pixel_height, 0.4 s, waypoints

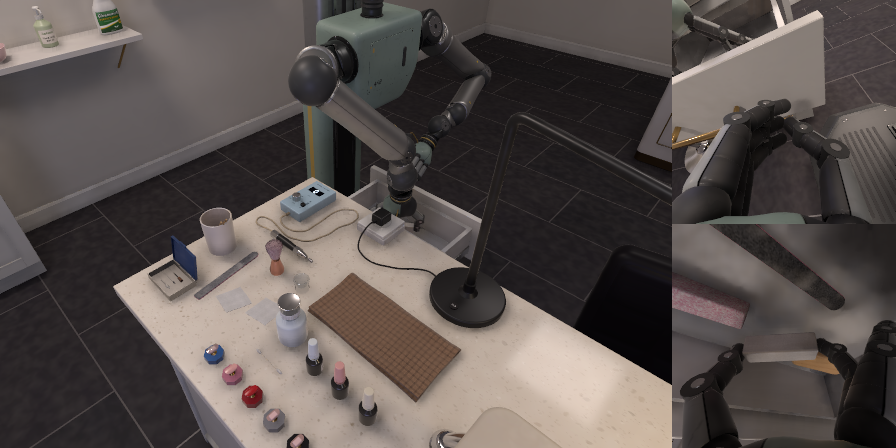R 175 859 1012, 7 95 29, -98 1 19, 78, tips 0 -53 145, 23 99 133, 0 43 147, -23 100 132. L 207 852 1237, -59 50 -64, -51 38 77, 0, tips 0 8 145, 23 -2 146, 0 -6 147, -23 -2 146. Camera 904, -1 64 77, 100 1 0

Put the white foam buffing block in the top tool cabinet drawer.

R397232016500500500485t500503500i500502498m500495500r500502498 L400179052t500498499i500500500m500503498r500500500
